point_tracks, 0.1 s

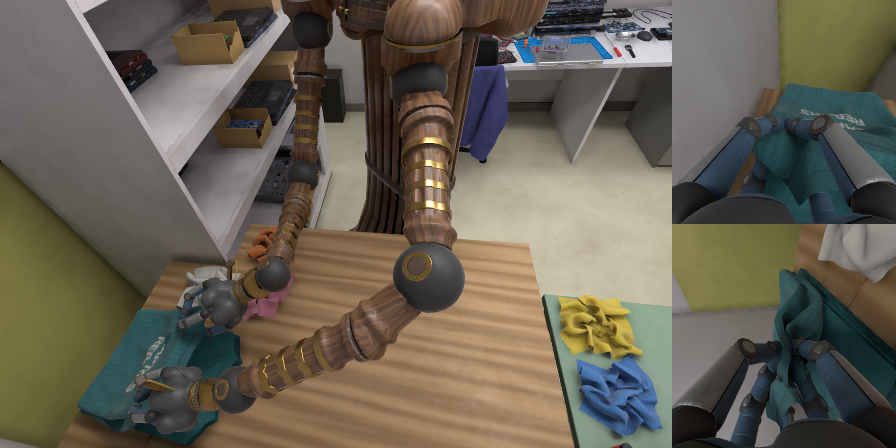R -385 253 877, -84 47 26, 49 87 2, 10, tips 0 -13 179, 16 2 181, 1 16 181, -12 -2 179. L -428 399 752, -86 31 41, -33 -94 2, 9, tips 0 13 179, 13 1 180, -3 -16 180, -16 -2 180. Base. Camera 1699, -11 -66 -74
0: (221.1, 301.6, 0.845)
1: (183.3, 315.6, 0.876)
2: (189.0, 325.6, 0.877)
3: (0.000, -0.013, 0.179)
4: (0.016, 0.002, 0.181)
5: (0.001, 0.016, 0.181)
6: (-0.012, -0.002, 0.179)
10: (178.2, 397.3, 0.703)
11: (140.0, 396.7, 0.753)
12: (144.1, 409.1, 0.752)
13: (0.000, 0.013, 0.179)
14: (0.013, 0.001, 0.180)
15: (-0.003, -0.016, 0.180)
16: (-0.016, -0.002, 0.180)
base: (0.000, 0.000, 0.000)

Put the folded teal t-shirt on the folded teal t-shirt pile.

0: (227.0, 305.2, 0.851)
1: (190.9, 320.9, 0.884)
2: (194.8, 327.7, 0.884)
3: (0.000, 0.008, 0.166)
4: (-0.020, 0.000, 0.158)
5: (0.000, -0.019, 0.158)
6: (0.017, 0.000, 0.158)
10: (186.2, 401.4, 0.709)
11: (149.3, 402.3, 0.760)
12: (152.2, 411.1, 0.759)
13: (0.000, -0.008, 0.166)
14: (-0.020, 0.000, 0.158)
15: (0.000, 0.017, 0.159)
16: (0.016, 0.000, 0.158)
